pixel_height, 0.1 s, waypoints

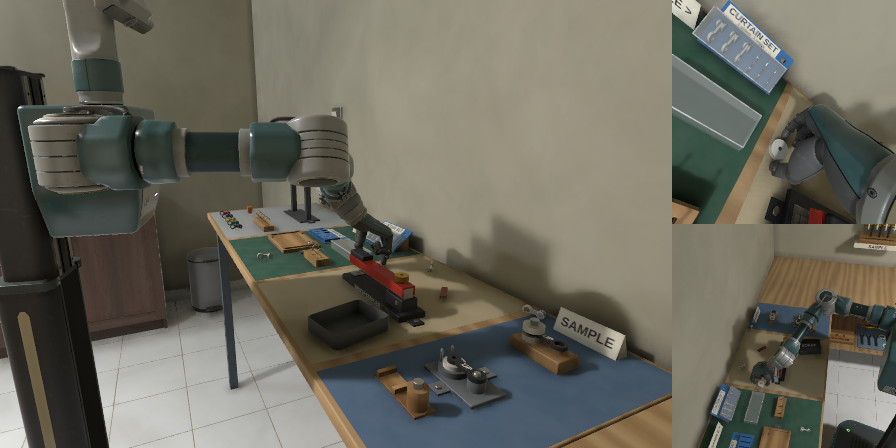R 91 344 989, 1 100 0, 91 -1 41, 26, tips 15 18 124, 15 75 125, 7 43 74, -10 40 66, -21 39 60. Camera 358, 0 24 97, 100 1 0

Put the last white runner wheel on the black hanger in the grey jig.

R373261013500501500481t500506500i500496500m500499499r500500500l500500500
